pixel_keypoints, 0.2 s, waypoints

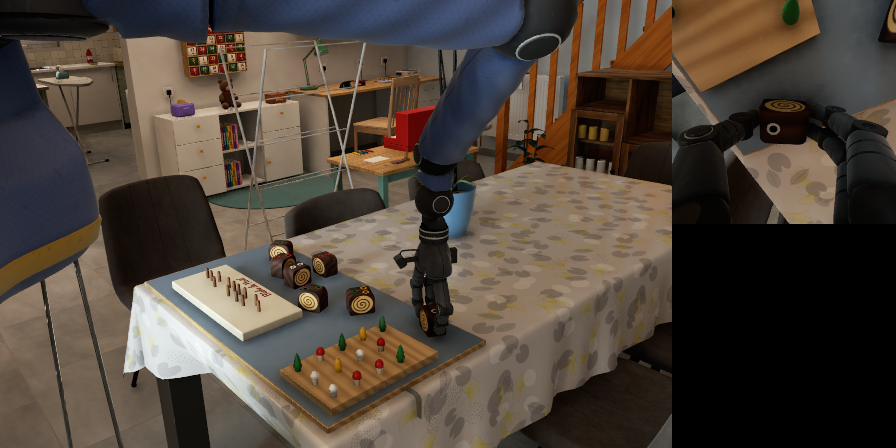R 208 198 1279, 5 94 34, -19 -33 93, 57, tips 0 -40 177, 15 39 178, -15 39 178. Camera 670, -4 -94 -34

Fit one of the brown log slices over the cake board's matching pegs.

R596558500600645506590625494t500510498i500492498m500492498
